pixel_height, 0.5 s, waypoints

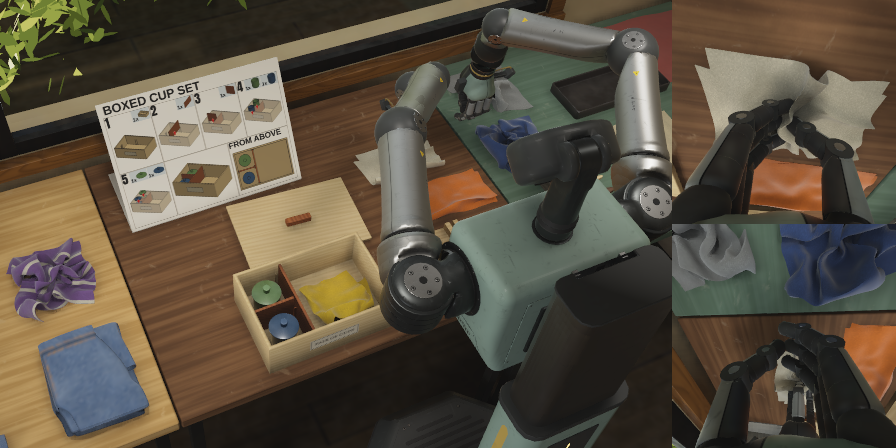R 399 1448 1524, -6 99 13, 43 14 -89, 0, tips 0 -7 145, 23 3 146, 0 7 148, -23 2 146. L 238 1534 1432, -2 100 0, 88 2 47, 2, tips 0 11 144, 23 2 145, 0 -8 147, -23 -2 145. Base. Camera 1554, 4 78 62, 100 -5 0

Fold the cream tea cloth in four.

R465109106501500501500t500503499i500499500m500496499r500500500 L399153041500500500498t500491496i500503499m500507497r500502499 B499500500
